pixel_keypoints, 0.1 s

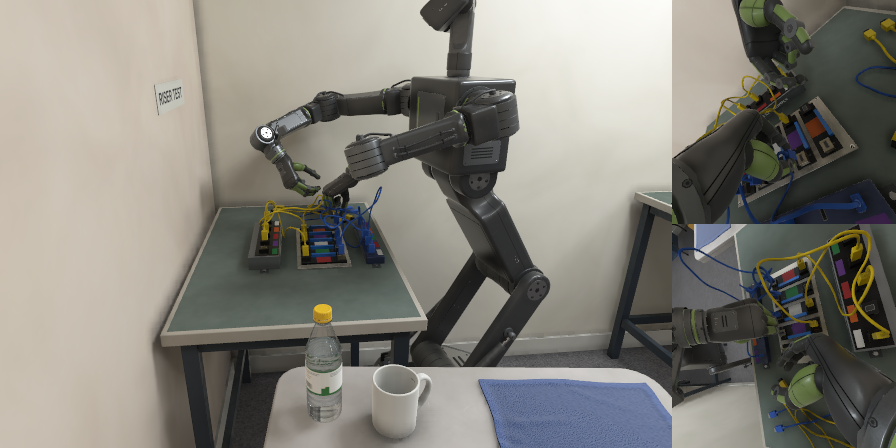R -65 -134 1466, 86 25 45, -5 91 -41, 28, tips 15 25 124, 23 68 125, 6 69 126, -10 40 66, -21 39 60. L -2 -30 1414, 1 94 35, 99 -5 11, 6, tips 14 -29 125, 16 -57 126, 7 -45 67, -10 -42 59, -22 -41 54. Base. Camera 553, -1 -94 -35

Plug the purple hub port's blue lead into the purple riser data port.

R446421500480425501479449498t500500500i500500500m500501500r500500500l500500500 L498430500500485500495485501t501492498i501509497m500500500r500500499l500500500 B500500500
